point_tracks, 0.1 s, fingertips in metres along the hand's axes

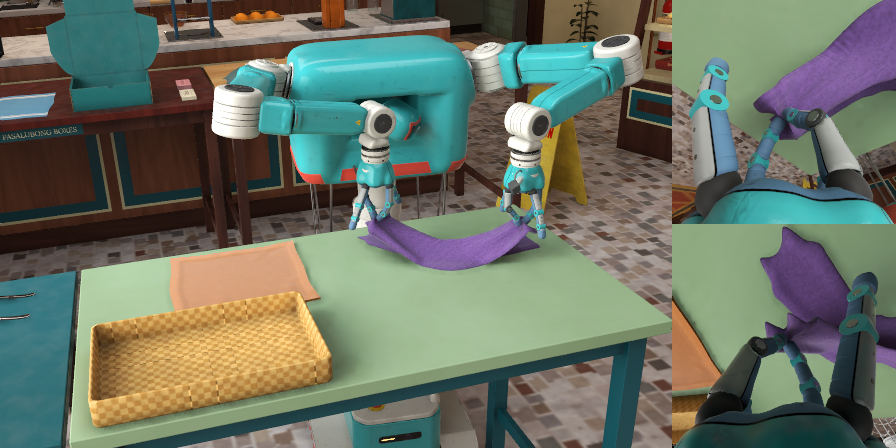R 88 -22 1638, 3 91 41, 78 23 -58, 0, tips 0 -4 124, 85 0 117, 0 9 124, -85 0 117. L 390 -8 1575, 5 91 41, -95 17 -28, 0, tips 0 7 123, 75 0 122, 0 -6 122, -75 0 122. Base. Camera 1487, -4 -92 -40
0: (374.6, 161.2, 1.588)
1: (371.5, 212.1, 1.643)
2: (379.0, 214.1, 1.632)
3 thumb: (0.000, -0.004, 0.124)
4 index: (0.085, 0.000, 0.117)
5 middle: (0.000, 0.009, 0.124)
6 ring: (-0.085, 0.000, 0.117)
10: (524.1, 165.2, 1.526)
11: (516.7, 220.0, 1.572)
12: (525.0, 218.3, 1.578)
13 thumb: (0.000, 0.007, 0.123)
14 index: (0.075, 0.000, 0.122)
15 middle: (0.000, -0.006, 0.122)
16 ring: (-0.075, 0.000, 0.122)
base: (0.000, 0.000, 0.000)

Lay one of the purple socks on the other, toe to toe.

0: (375.4, 169.2, 1.630)
1: (372.3, 218.5, 1.686)
2: (379.6, 220.5, 1.674)
3 thumb: (0.000, 0.024, 0.101)
4 index: (0.086, 0.000, 0.117)
5 middle: (0.000, -0.029, 0.090)
6 ring: (-0.086, 0.000, 0.117)
10: (522.5, 174.4, 1.573)
11: (515.0, 227.2, 1.619)
12: (523.3, 225.6, 1.625)
13 thumb: (0.000, -0.019, 0.103)
14 index: (0.076, 0.000, 0.122)
15 middle: (0.000, 0.026, 0.093)
16 ring: (-0.076, 0.000, 0.122)
base: (0.000, 0.000, -0.001)
